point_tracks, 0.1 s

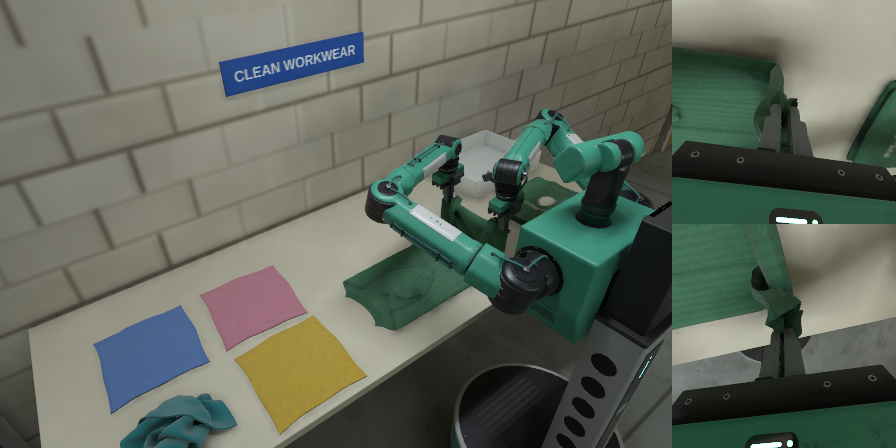R 541 6 1404, 17 76 62, 81 -47 36, 3. L 405 -97 1567, 18 75 63, 81 -48 34, 8. Base. Camera 1025, -5 -81 -58
0: (505.7, 195.0, 1.330)
1: (500.4, 226.6, 1.400)
2: (505.2, 223.3, 1.408)
10: (446.9, 168.2, 1.491)
11: (450.3, 194.2, 1.572)
12: (444.8, 197.8, 1.562)
base: (0.000, 0.000, 0.000)

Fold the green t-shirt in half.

0: (509.3, 192.9, 1.337)
1: (503.9, 224.4, 1.408)
2: (508.8, 221.0, 1.416)
10: (450.5, 166.5, 1.499)
11: (453.5, 192.6, 1.579)
12: (448.5, 195.8, 1.570)
base: (-0.002, 0.015, 0.000)
